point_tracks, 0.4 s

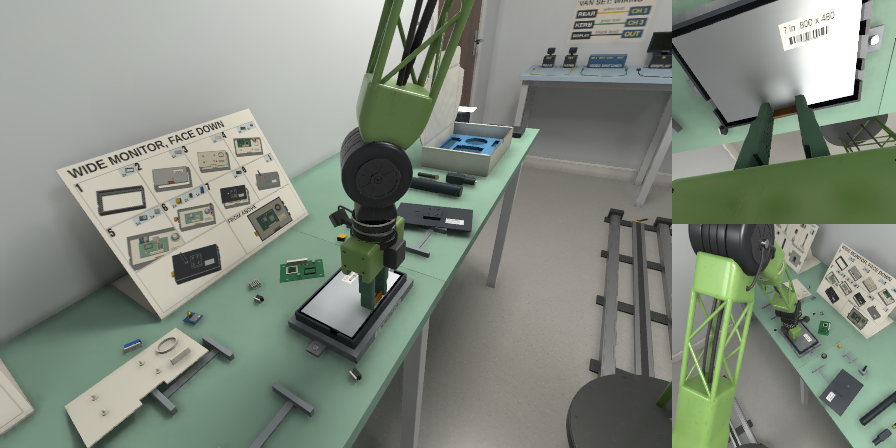R 64 127 572, 6 84 53, 57 -47 68, 29. Base. Camera 1246, -8 -85 -52
0: (372.9, 240.1, 0.508)
1: (365.6, 307.9, 0.556)
2: (380.1, 289.8, 0.589)
base: (0.000, 0.000, 0.000)

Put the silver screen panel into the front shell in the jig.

0: (373.3, 246.0, 0.512)
1: (367.1, 310.8, 0.563)
2: (379.0, 295.7, 0.591)
